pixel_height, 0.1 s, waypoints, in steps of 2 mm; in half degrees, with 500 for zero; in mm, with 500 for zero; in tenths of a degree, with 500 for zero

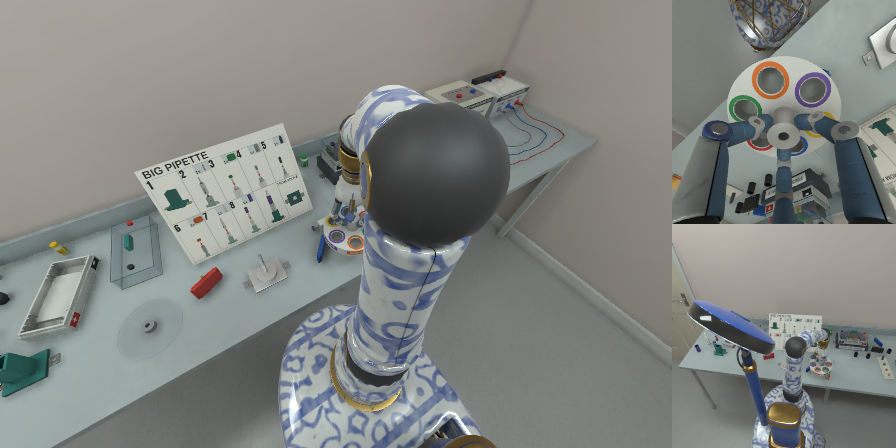R 43 520 431, 1 100 2, -78 0 62, 28, tips 0 -22 145, 19 11 145, -19 11 145. Base. Camera 1496, 0 78 62, 100 0 0

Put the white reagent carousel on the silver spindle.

R325231489500533501486t500526486i469482477m532482477 B500500500
